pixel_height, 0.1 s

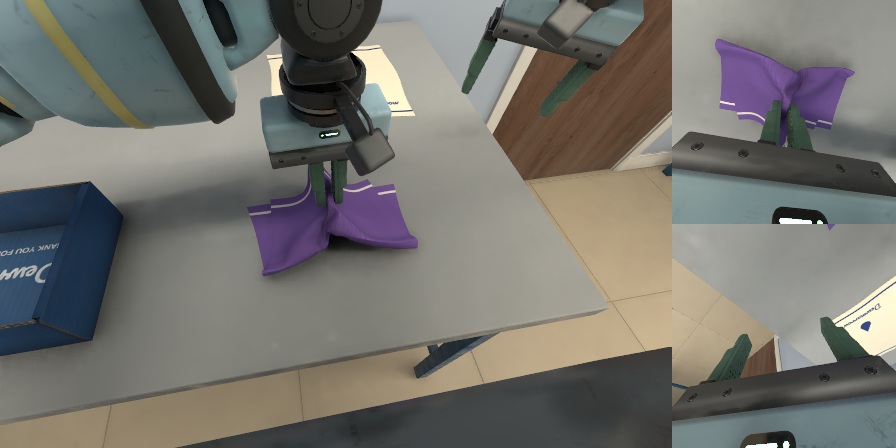R 220 232 357, -3 98 18, -94 -9 34, 91. L -9 286 237, 1 100 -1, -98 1 -19, 10. Base. Head -10 56. Camera 364, 0 83 56, 100 0 0

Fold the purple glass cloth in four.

R508092132 L327183095500500500496 B500500500
